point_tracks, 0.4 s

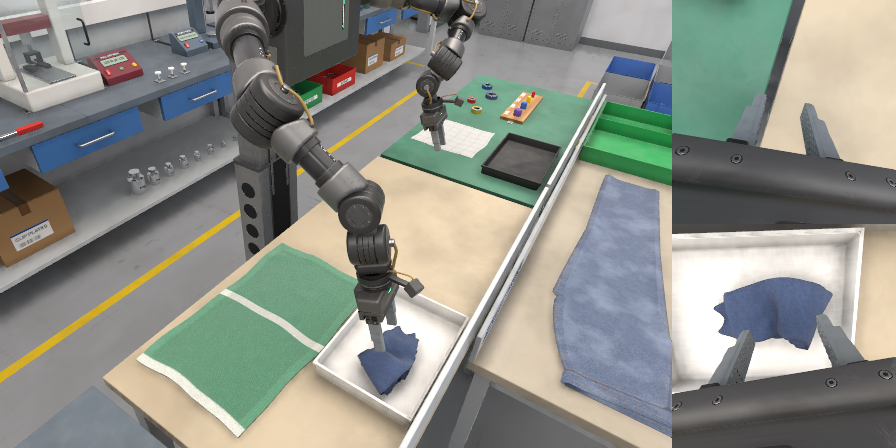R 101 221 931, 19 88 44, -39 48 -79, 70. L 351 -269 1540, 28 85 45, -47 53 -71, 40. Base. Camera 1692, 3 -79 -61
0: (375.6, 282.9, 0.878)
1: (391.2, 317.1, 0.966)
2: (377.7, 346.4, 0.895)
10: (432.6, 109.2, 1.486)
11: (436.1, 147.0, 1.519)
12: (441.6, 139.8, 1.561)
base: (0.000, 0.000, 0.000)

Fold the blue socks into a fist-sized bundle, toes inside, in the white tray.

0: (378.4, 282.1, 0.884)
1: (393.7, 316.0, 0.972)
2: (380.4, 345.1, 0.902)
10: (432.8, 109.3, 1.487)
11: (436.3, 147.1, 1.520)
12: (441.8, 139.9, 1.562)
